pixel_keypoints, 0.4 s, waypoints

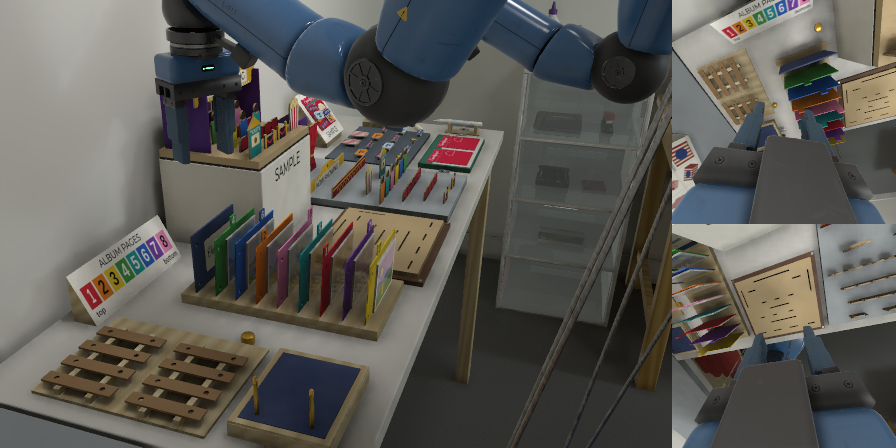R 106 -168 1081, -16 92 35, 41 -26 87, 54. L -173 -99 867, -1 91 42, 76 -26 60, 54. Base. Camera 509, 0 -91 -42

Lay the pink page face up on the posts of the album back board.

R578244503546350493546350468 L408298530424429508396432549 B500500500
